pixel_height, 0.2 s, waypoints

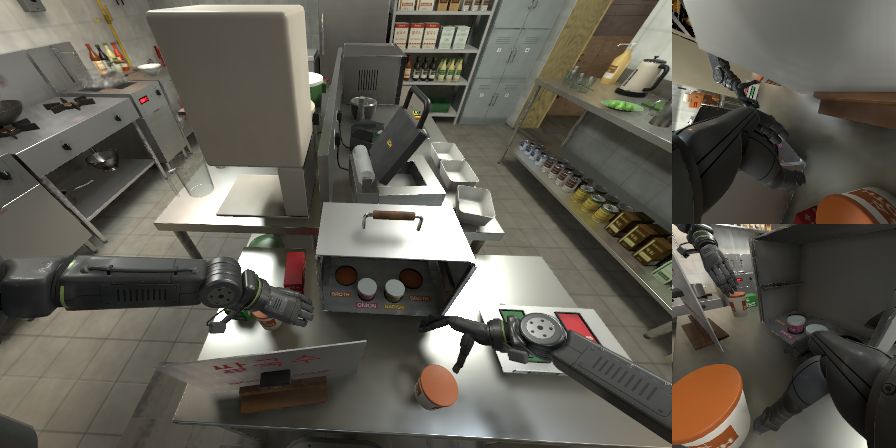R 237 599 204, -59 74 -32, -52 -5 85, 81, tips 13 -13 102, 18 88 104, 3 93 104, -10 93 101, -23 88 85. L -102 546 257, 9 93 37, -94 -5 34, 50, tips 12 -8 105, 18 -70 106, 3 -70 106, -11 -70 102, -23 -72 92. Base. Camera 671, 0 70 72, 100 0 0

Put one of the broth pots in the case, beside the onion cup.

R449364073480506529500i500503498m500499500r500500499l500501499 L292314124500500500501t500500500i500500500m500500500r500499500l500500500 B500500500
